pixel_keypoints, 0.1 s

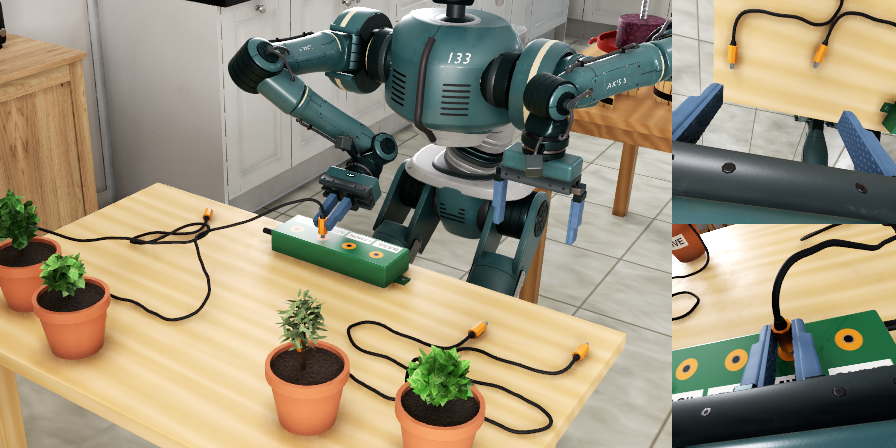R -21 -5 1757, -51 69 -52, -83 -25 49, 16. L 309 1 1443, -2 90 44, -83 -26 50, 110. Base. Camera 1613, 1 -90 -44

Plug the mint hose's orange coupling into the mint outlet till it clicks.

R519434500492498503483494499 L705393500 B500500500
